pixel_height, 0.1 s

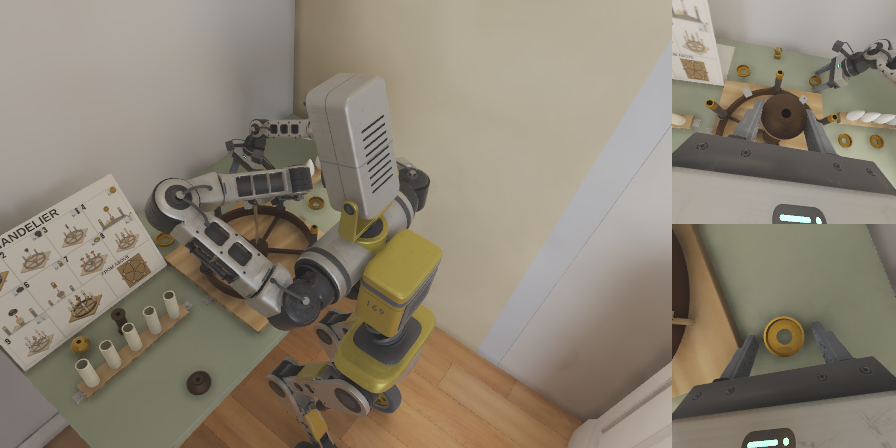R -233 1128 1183, -36 88 -32, -67 -1 74, 76. L -140 874 898, -55 67 50, 68 1 74, 53. Base. Camera 1147, 6 74 67, 100 -8 0

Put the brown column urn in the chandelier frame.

R238183018 L253199237500500500490 B500500500
